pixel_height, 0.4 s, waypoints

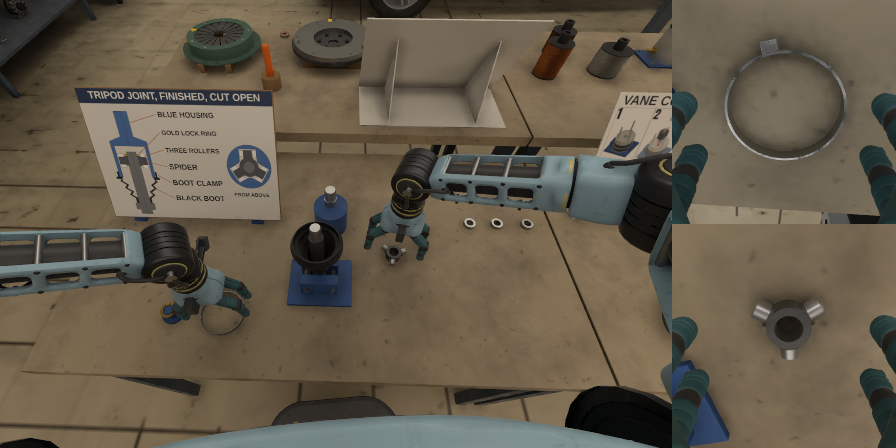R 132 600 349, 0 100 0, 97 0 -24, 100, tips 19 -58 131, 19 58 131, -19 58 131, -19 -58 131. L -242 614 213, 0 100 0, 100 0 6, 101, tips 19 59 131, 19 -58 131, -19 -58 131, -19 58 131. Base. Head -4 56. Camera 661, 0 83 56, 100 0 0

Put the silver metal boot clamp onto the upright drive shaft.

R395245049501497500501m500500500r500499499 L215304047500500500501t500501500i500500500m500500500r500500500 B501500500
